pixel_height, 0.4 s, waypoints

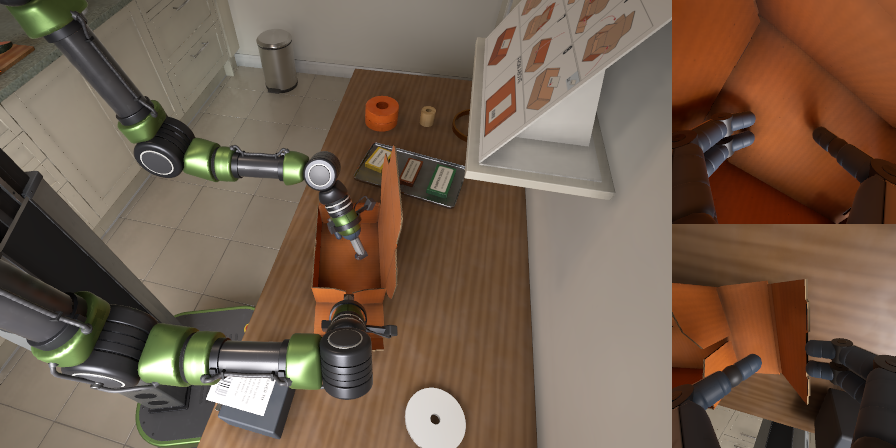R -3 749 275, 1 98 18, -2 18 -98, 42, tips 0 -31 130, 12 28 129, -12 28 129. L 5 800 534, 10 99 7, 49 1 -87, 60, tips 0 39 137, 12 -37 139, -12 -38 138. Base. Camera 812, -3 80 60, 100 4 0

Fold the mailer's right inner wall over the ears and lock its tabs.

R348343055501500500496t500500500i500495501m500496501 L349246003500500500506t500507501i500500500m500502502 B500500500
